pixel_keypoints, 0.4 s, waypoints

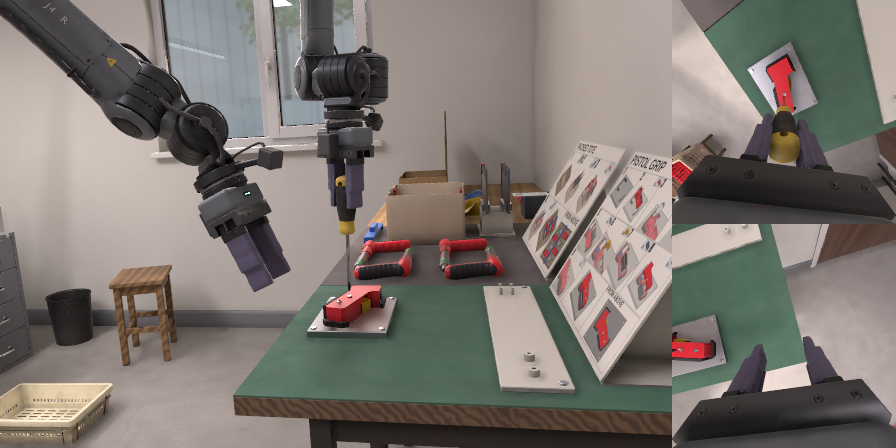R -89 66 772, 46 89 3, -28 18 -94, 52. L 18 -41 992, 3 98 18, 63 11 -77, 33. Base. Camera 350, -6 -98 -17

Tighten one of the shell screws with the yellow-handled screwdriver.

R392453500443562500422583500 L505358504514463521503463483 B500500500
